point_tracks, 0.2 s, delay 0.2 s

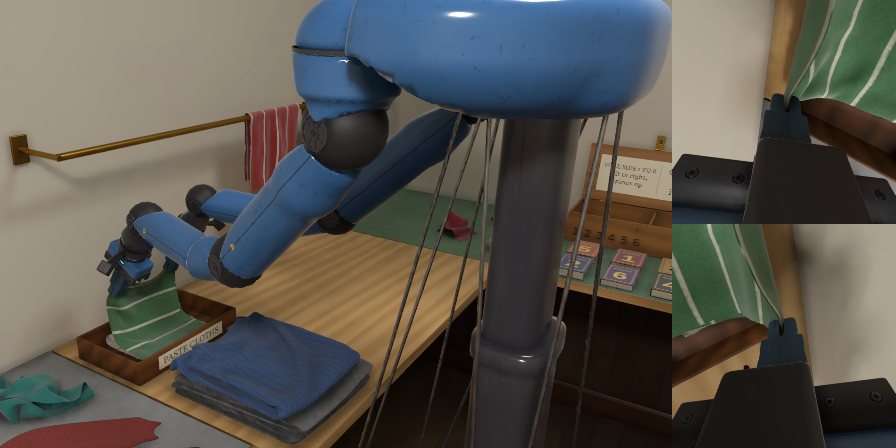R -404 103 1552, -46 69 55, -70 -67 25, 3. L -492 146 1423, -46 69 55, 70 67 -25, 3. Base. Camera 769, 2 -94 -33
0: (186.4, 231.3, 1.486)
1: (173.0, 268.1, 1.549)
2: (167.1, 261.8, 1.555)
10: (131.3, 252.4, 1.357)
11: (119.1, 291.7, 1.420)
12: (112.7, 284.6, 1.426)
base: (0.000, 0.000, 0.000)

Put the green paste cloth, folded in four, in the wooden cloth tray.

0: (192.5, 241.8, 1.485)
1: (179.7, 279.2, 1.546)
2: (174.3, 273.8, 1.552)
10: (138.2, 264.2, 1.355)
11: (126.8, 303.9, 1.417)
12: (121.2, 298.0, 1.422)
base: (0.000, 0.000, 0.001)
